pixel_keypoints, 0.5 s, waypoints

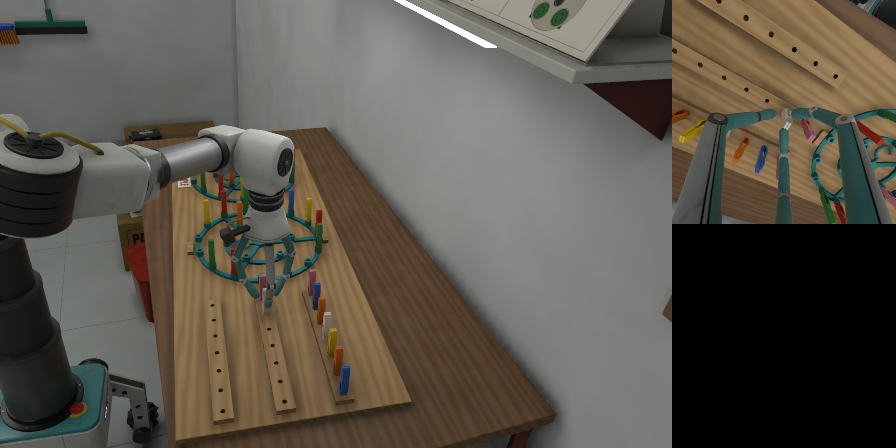R -132 135 1054, -7 84 54, -24 -54 81, 28, tips 0 -20 199, 17 10 199, -18 10 200. Base. Camera 769, 7 -84 -54

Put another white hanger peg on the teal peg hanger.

R430527500431610510429600490t500500500i487493498m513492498 B500500500
